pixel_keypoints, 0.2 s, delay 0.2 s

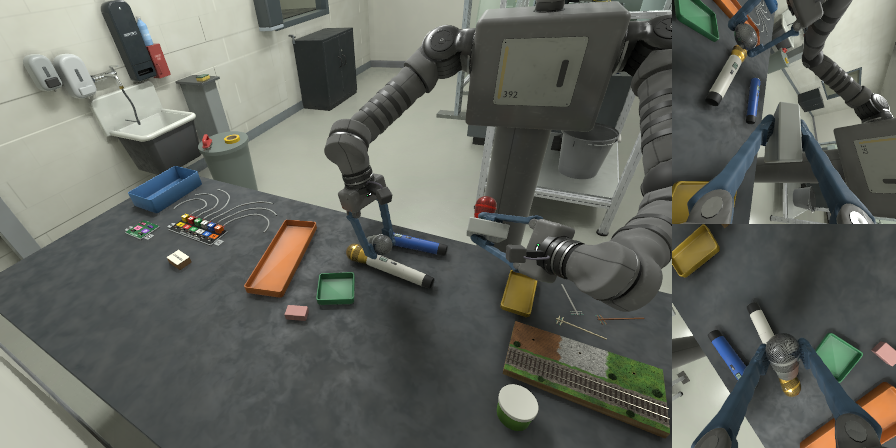R 100 49 819, 31 84 45, -77 50 -40, 42. L 304 10 727, -38 -26 89, 29 -95 -15, 30. Camera 661, -11 -79 -60

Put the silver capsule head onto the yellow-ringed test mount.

R542440490568498485558518475 L697533499649492500643519498
